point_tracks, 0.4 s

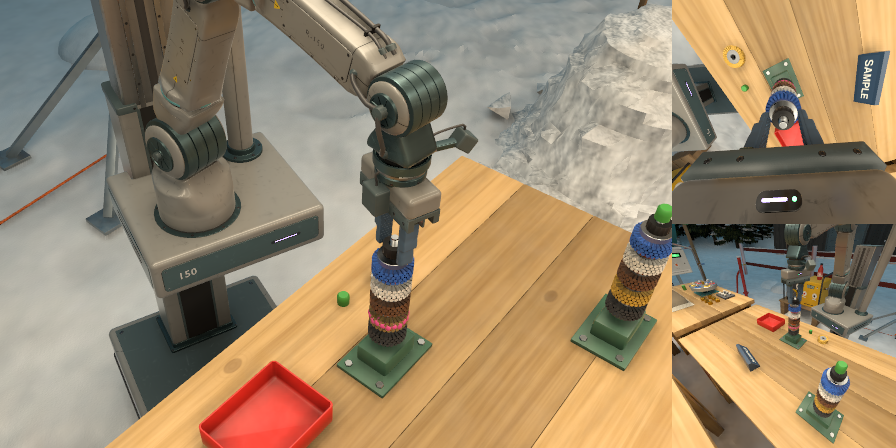R 77 27 912, -1 74 67, 49 58 -64, 40. Camera 869, 0 -75 -67
0: (399.6, 171.4, 0.832)
1: (381.2, 229.9, 0.932)
2: (406.0, 257.2, 0.893)

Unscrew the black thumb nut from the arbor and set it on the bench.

0: (399.3, 171.4, 0.832)
1: (394.5, 238.2, 0.920)
2: (392.5, 248.5, 0.905)
